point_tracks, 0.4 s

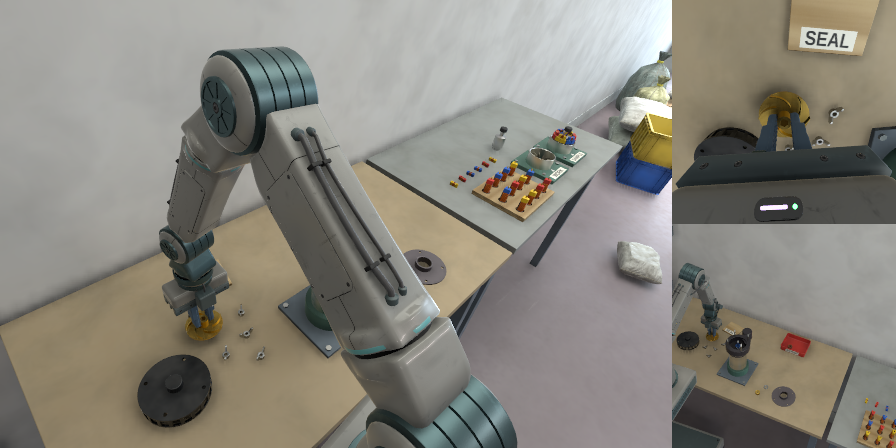R -276 192 813, -10 75 65, 73 -39 57, 18. Base. Camera 1529, 10 -75 -65
0: (194.0, 277.4, 0.735)
1: (193.1, 320.8, 0.802)
2: (210.0, 311.3, 0.823)
base: (0.000, 0.000, 0.000)

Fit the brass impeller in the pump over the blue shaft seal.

0: (195.1, 237.0, 0.673)
1: (198.2, 285.5, 0.745)
2: (208.0, 280.4, 0.756)
